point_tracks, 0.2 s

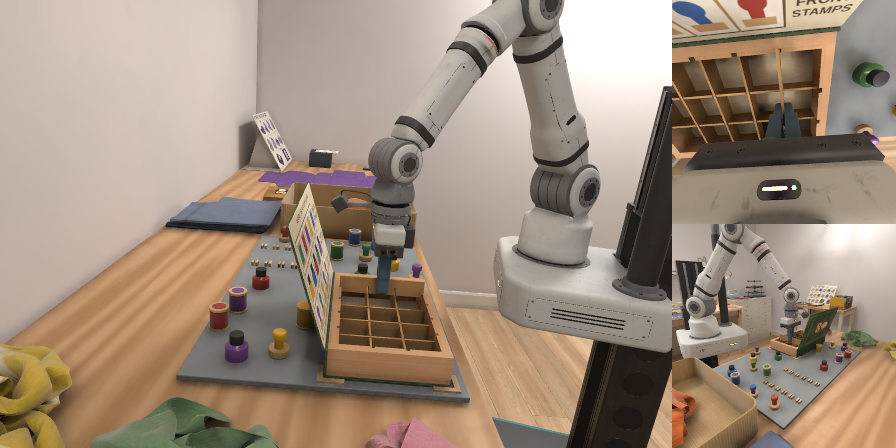R 83 110 829, -7 96 28, 3 -28 96, 2. Camera 402, 7 -96 -29
0: (388.0, 220.0, 0.794)
1: (381.6, 286.9, 0.818)
2: (380.8, 281.8, 0.839)

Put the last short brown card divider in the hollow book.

0: (387.4, 224.6, 0.797)
1: (381.1, 290.9, 0.821)
2: (380.4, 286.2, 0.841)
